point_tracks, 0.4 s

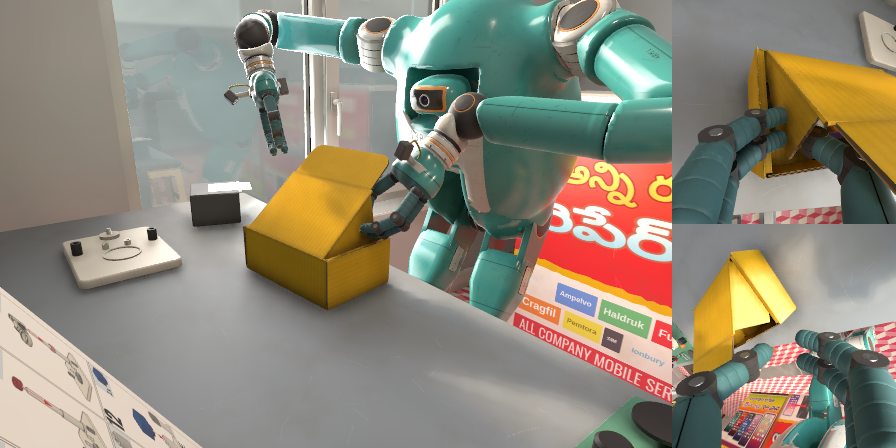R -117 -162 917, 24 96 -11, -13 14 98, 20, tips 0 -19 145, 12 18 147, -12 19 147. L 53 4 724, -68 73 6, -55 -56 62, 0, tips 0 12 145, 12 -5 146, -12 -4 146. Base. Camera 344, 0 -95 -32
0: (263.7, 87.4, 0.930)
1: (277.1, 139.7, 0.898)
2: (277.1, 145.9, 0.937)
3: (0.000, -0.019, 0.145)
4: (0.012, 0.018, 0.147)
5: (-0.012, 0.019, 0.147)
10: (419.9, 169.5, 0.717)
11: (364.3, 221.9, 0.730)
12: (371.8, 228.9, 0.718)
13: (0.000, 0.012, 0.145)
14: (0.012, -0.005, 0.146)
15: (-0.012, -0.004, 0.146)
base: (0.000, 0.000, 0.000)

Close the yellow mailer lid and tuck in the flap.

0: (263.8, 86.4, 0.925)
1: (276.2, 139.1, 0.891)
2: (277.3, 145.6, 0.934)
3: (0.000, -0.023, 0.145)
4: (0.012, 0.022, 0.147)
5: (-0.012, 0.022, 0.147)
10: (419.3, 170.1, 0.717)
11: (363.9, 222.5, 0.731)
12: (371.3, 229.6, 0.718)
13: (0.000, 0.006, 0.142)
14: (0.012, 0.001, 0.144)
15: (-0.012, -0.001, 0.144)
